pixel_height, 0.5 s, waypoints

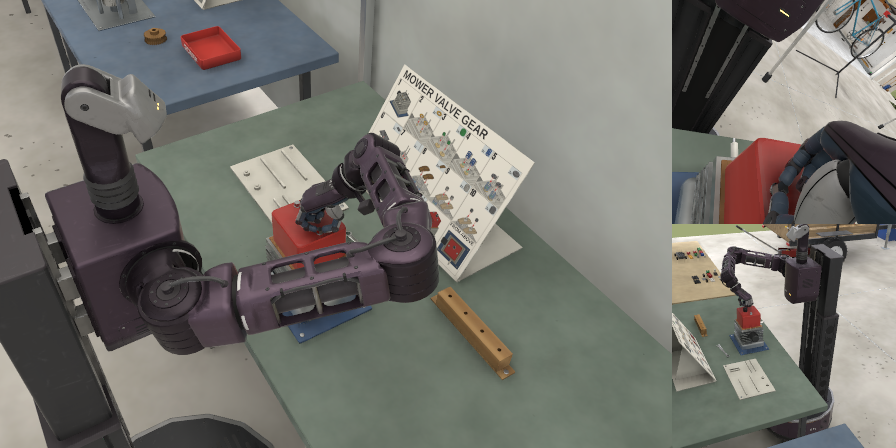R -24 871 863, 1 100 -1, -99 1 11, 2, tips 14 28 90, 15 48 91, 5 37 62, -8 34 55, -18 33 50. Base. Camera 1080, 1 70 71, 100 -1 0

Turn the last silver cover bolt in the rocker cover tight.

R319231208501566499498t501508497i502492496m500500495r500500496l501500496 B500500500
